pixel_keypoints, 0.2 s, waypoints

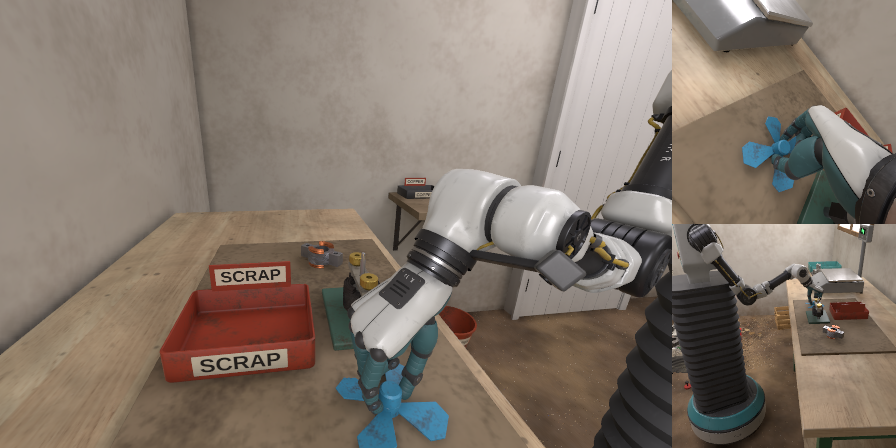R 59 184 324, -2 95 32, -87 14 -46, 12, tips 16 28 124, 15 65 125, 7 45 63, -10 43 56, -22 42 50. Base. Camera 307, 2 -95 -31

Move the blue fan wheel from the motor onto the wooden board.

R564575477569716487537738471t500491500i500509500m500499505r500498503l500498504
